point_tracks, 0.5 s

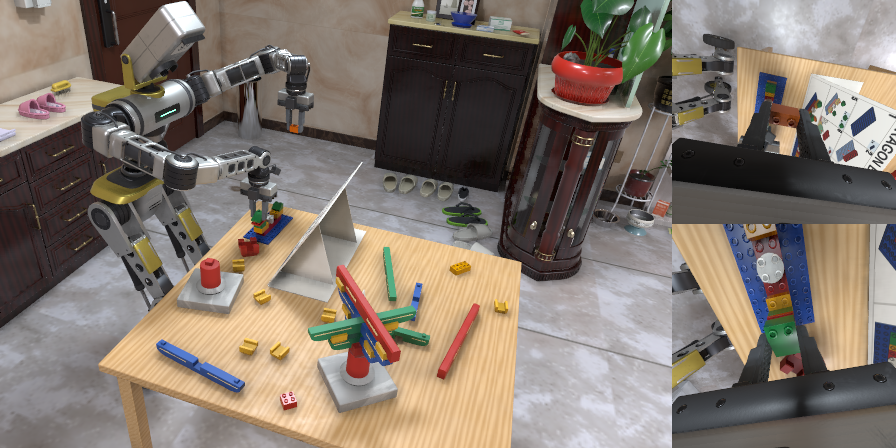R -256 -31 1765, -7 85 53, 93 25 -28, 31. L -138 -326 1794, -7 85 53, 92 25 -29, 31. Base. Camera 1011, 7 -85 -52
0: (257.8, 181.6, 1.702)
1: (251.2, 211.7, 1.772)
2: (264.8, 215.6, 1.758)
10: (294.9, 91.5, 1.731)
11: (300.9, 127.8, 1.787)
12: (287.2, 124.8, 1.802)
base: (0.000, 0.000, 0.000)

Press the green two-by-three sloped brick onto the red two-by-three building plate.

0: (258.2, 182.2, 1.705)
1: (255.7, 213.5, 1.771)
2: (261.0, 215.0, 1.765)
10: (294.9, 91.5, 1.731)
11: (299.5, 127.5, 1.788)
12: (288.6, 125.1, 1.800)
